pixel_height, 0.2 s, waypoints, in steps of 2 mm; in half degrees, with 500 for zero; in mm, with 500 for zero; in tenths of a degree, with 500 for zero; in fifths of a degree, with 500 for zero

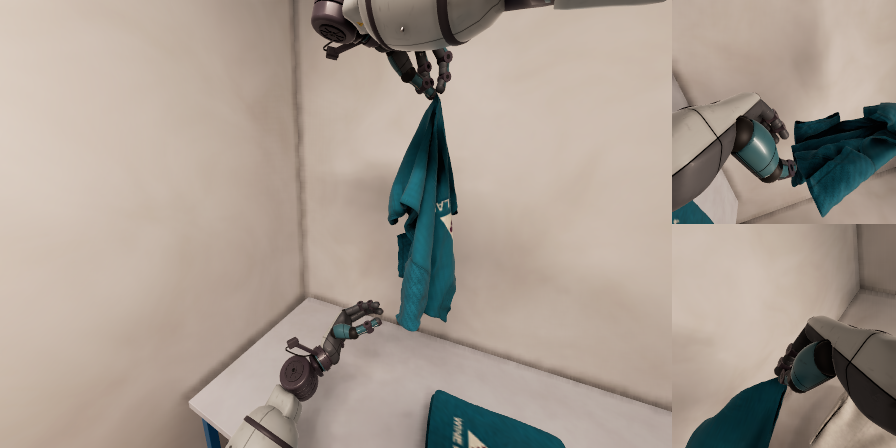R 212 -167 558, 60 76 24, 71 -65 29, 0, tips 18 51 152, 30 58 154, 5 66 154. L 107 400 543, 87 -48 -15, -17 0 -99, 42, tips 21 -26 153, 30 -87 155, 6 -89 154. Base. Head 17 14. Camera 786, 0 25 97, 100 0 0

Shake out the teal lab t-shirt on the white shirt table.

R430088477t508532485i497479489m502491495 L378310195500509501498t500498500i500501500m501501500
